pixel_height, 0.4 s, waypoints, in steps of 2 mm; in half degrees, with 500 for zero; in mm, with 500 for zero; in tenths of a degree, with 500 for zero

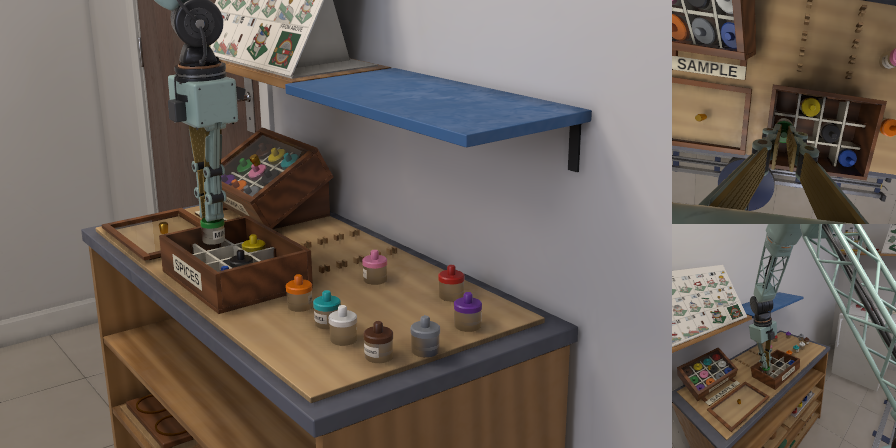R -250 532 1668, 0 100 0, 54 0 -84, 12. Base. Camera 1480, -1 33 95, 100 4 0

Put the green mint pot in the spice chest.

R211227453500500500510 B500500500
